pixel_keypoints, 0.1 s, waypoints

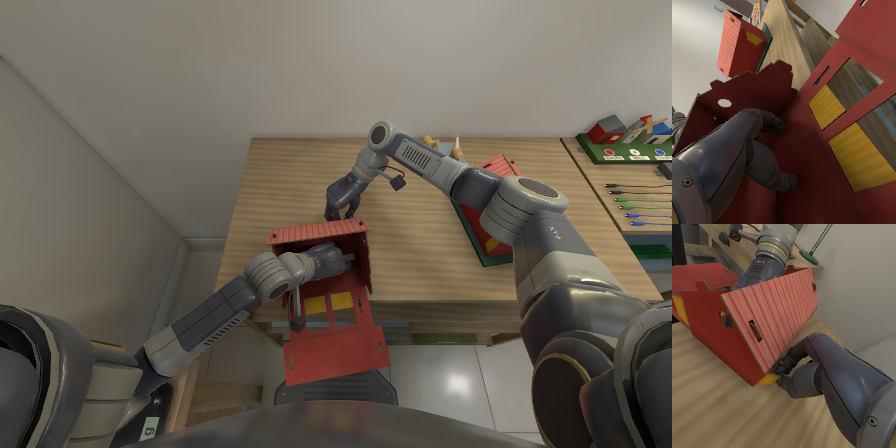R 22 -8 719, 2 65 76, -92 31 -24, 0, tips 14 42 123, 21 52 124, 6 61 125, -10 40 66, -21 39 60. L -21 109 691, -6 13 99, -97 24 -9, 76, tips 7 -6 124, 21 -99 125, 6 -96 125, -10 -40 64, -21 -39 59. Base. Head 0 58. Camera 1509, 0 -53 -85

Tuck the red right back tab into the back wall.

R509444502512492502506496501t506507497i500497499m499499500r500500500l500500500 L491565529469571519507558527t508508500i503504501m500500500r500500499l500500500 B500500500 E500500
